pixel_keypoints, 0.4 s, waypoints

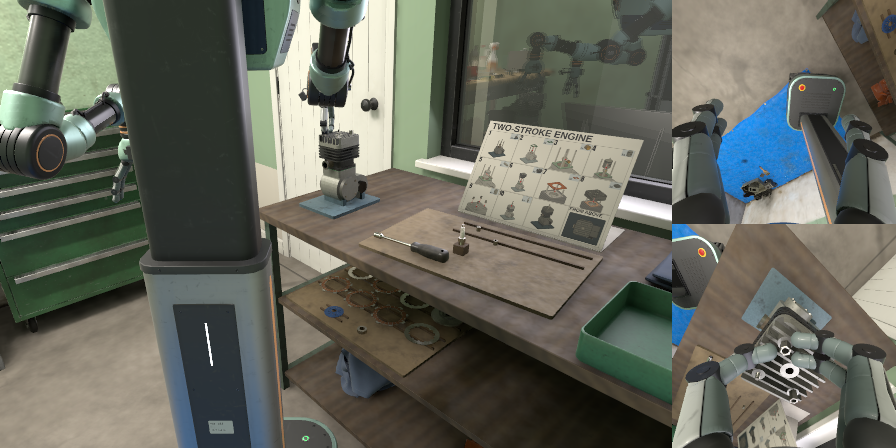R -30 -285 1423, 2 92 39, 11 -39 91, 13, tips 0 -16 129, 12 15 130, -12 15 131. L -476 -74 1133, 3 92 39, 100 -2 -3, 126, tips 0 75 145, 12 -74 147, -12 -74 147. Base. Camera 540, -2 -92 -40

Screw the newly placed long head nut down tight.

R488305503495365505485363502i500500500m500500500 L302385500340454500283456500
